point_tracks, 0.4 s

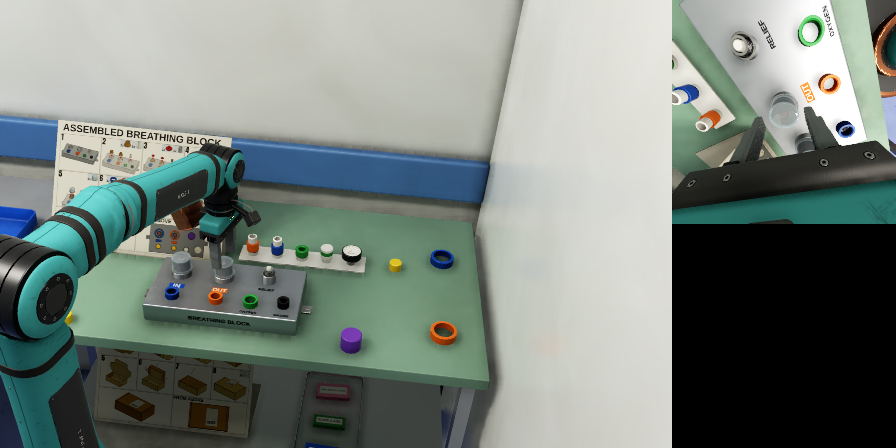R -245 68 1519, -6 82 57, -35 52 -78, 54. Base. Camera 1845, 5 -82 -57
0: (220.5, 208.4, 1.451)
1: (230.5, 244.9, 1.548)
2: (214.5, 263.7, 1.491)
base: (0.000, 0.000, 0.000)

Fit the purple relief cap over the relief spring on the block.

0: (249.9, 213.1, 1.415)
1: (257.5, 249.6, 1.514)
2: (243.6, 270.2, 1.453)
